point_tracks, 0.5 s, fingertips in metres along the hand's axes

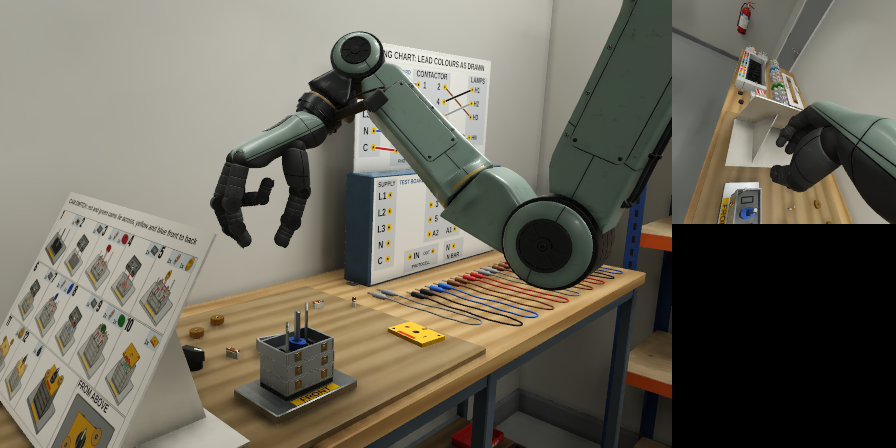R -94 12 704, -7 99 9, -95 -3 -32, 31, tips 19 32 148, 31 82 150, 8 81 150, -13 48 79. Base. Camera 399, 2 -98 -19
0: (267.4, 138.2, 0.693)
1: (281.3, 232.7, 0.712)
2: (242.4, 231.5, 0.696)
3 thumb: (0.019, 0.032, 0.148)
4 index: (0.031, 0.082, 0.150)
5 middle: (0.008, 0.081, 0.150)
6 ring: (-0.013, 0.048, 0.079)
base: (0.000, 0.000, 0.000)

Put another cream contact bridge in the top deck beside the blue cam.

0: (196.7, 86.7, 0.610)
1: (205.1, 196.5, 0.622)
2: (160.5, 189.6, 0.621)
3 thumb: (0.019, 0.031, 0.148)
